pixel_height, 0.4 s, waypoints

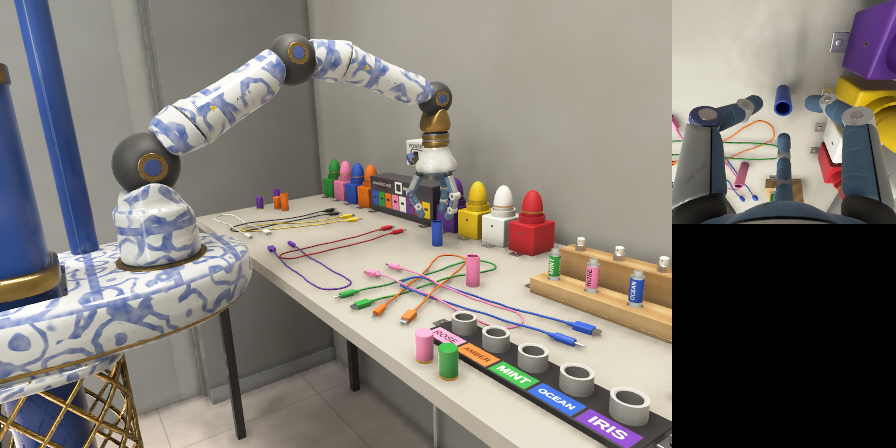R 215 276 1084, 0 100 -1, 100 0 0, 56, tips 0 -36 147, 31 18 147, -31 18 146. Base. Camera 360, -2 26 97, 100 7 0

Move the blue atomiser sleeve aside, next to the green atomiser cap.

R436224050500500500500t500499500i501500499m499500500 B500500500
